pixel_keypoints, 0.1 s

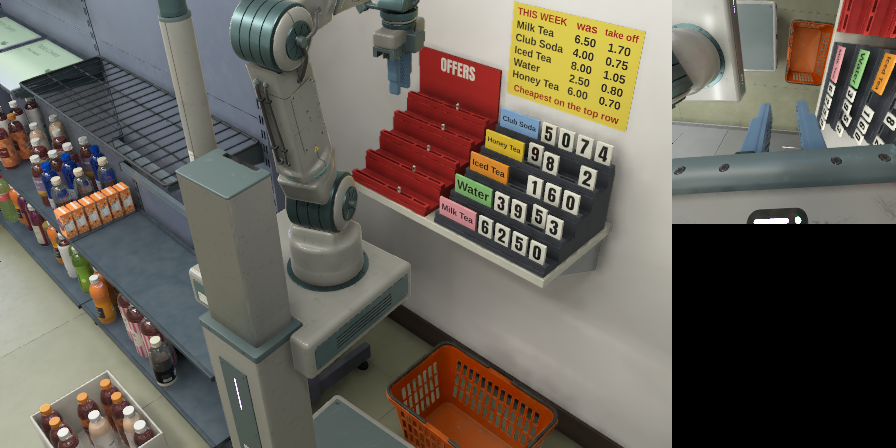R 125 -273 1341, 7 81 59, 60 -50 62, 25. Base. Camera 1016, -7 -81 -58

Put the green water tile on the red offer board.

R562202500 B506500462
